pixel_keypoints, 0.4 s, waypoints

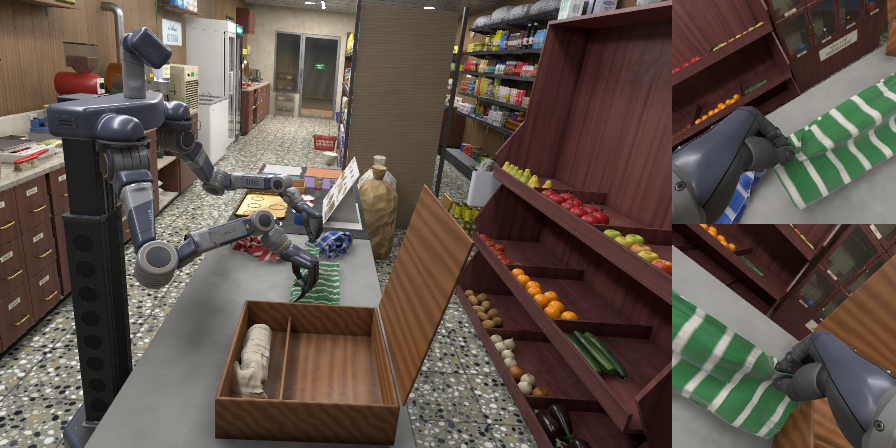R -85 180 1363, 6 94 33, 100 -6 -1, 0, tips 15 39 125, 25 49 125, 3 47 125, -12 47 122, -28 49 109. L -89 52 1722, 3 100 5, -99 2 14, 0, tips 14 -43 125, 21 -52 126, 4 -50 127, -13 -47 122, -28 -49 109. Base. Camera 745, 8 -94 -33

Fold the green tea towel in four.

R483549508480604508487603508t502523491i495487495m502495497r500499500l500500500 L486483504482530507490531506t503475490i498514495m500509496r500500500l500500500 B500500500
